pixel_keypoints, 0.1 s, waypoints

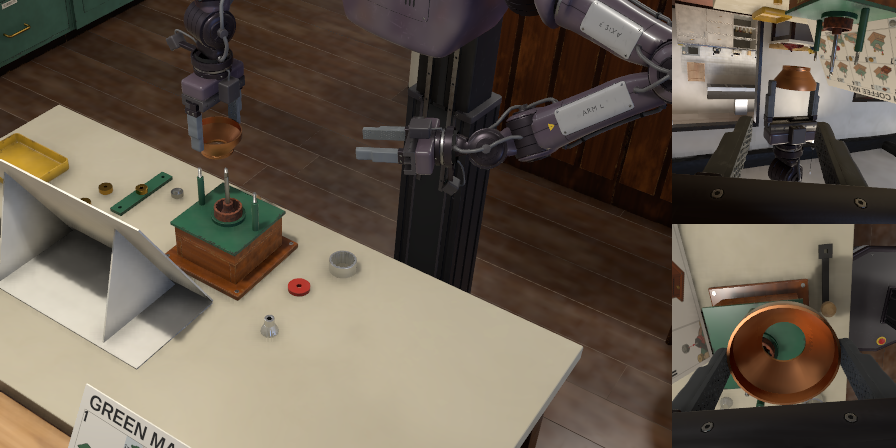R -209 -163 1726, -3 78 63, 57 -51 65, 89. L 53 -139 1706, -97 -6 22, -21 61 -76, 53. Base. Camera 1200, 3 -77 -63

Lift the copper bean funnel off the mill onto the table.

R361287524346393526382355521 L598383500525396500533361500 B500500500
